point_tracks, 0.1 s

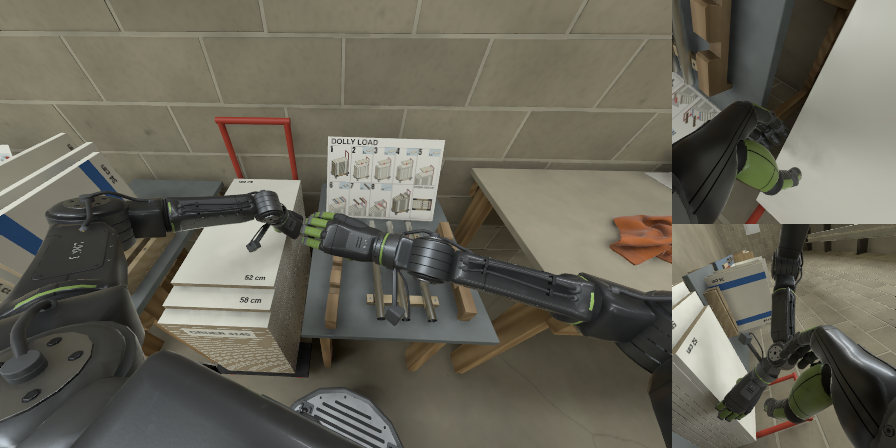R -31 37 487, -47 -3 88, -84 -29 -46, 56, tips 15 11 124, 21 82 125, 4 82 126, -13 83 121, -28 85 109. L -182 17 764, -46 -1 89, -79 -45 -41, 41, tips 15 -20 125, 21 -76 126, 4 -75 125, -12 -75 122, -27 -77 110. Base. Head 21 46. Camera 631, 0 -70 -72
0: (349.6, 246.8, 0.381)
1: (335.2, 244.3, 0.504)
2: (304.8, 235.3, 0.470)
3: (0.015, 0.011, 0.124)
4: (0.021, 0.082, 0.125)
5: (0.004, 0.082, 0.126)
6: (-0.013, 0.083, 0.121)
7: (-0.028, 0.085, 0.109)
10: (291.8, 229.0, 0.657)
11: (273.7, 223.9, 0.752)
12: (289.6, 231.8, 0.777)
13: (0.015, -0.020, 0.125)
14: (0.021, -0.076, 0.126)
15: (0.004, -0.075, 0.125)
16: (-0.012, -0.075, 0.122)
17: (-0.027, -0.077, 0.110)
base: (0.000, 0.000, 0.000)
head: (0.361, 0.799)

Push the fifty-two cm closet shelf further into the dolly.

0: (349.3, 237.2, 0.365)
1: (338.6, 238.8, 0.490)
2: (305.8, 231.1, 0.459)
7: (-0.027, 0.084, 0.109)
10: (292.8, 223.4, 0.640)
11: (275.1, 219.3, 0.736)
12: (290.4, 226.7, 0.759)
14: (0.020, -0.068, 0.125)
16: (-0.012, -0.075, 0.121)
